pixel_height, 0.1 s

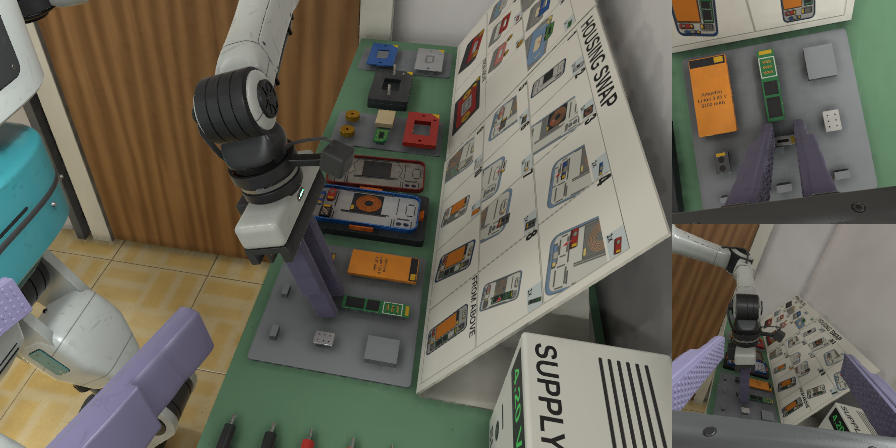R -128 230 179, 43 7 90, 87 -29 -40, 128. L -7 512 438, 32 94 -8, -24 0 -97, 21. Camera 533, 0 67 74, 100 0 0

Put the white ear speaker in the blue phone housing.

L329285036500500500497
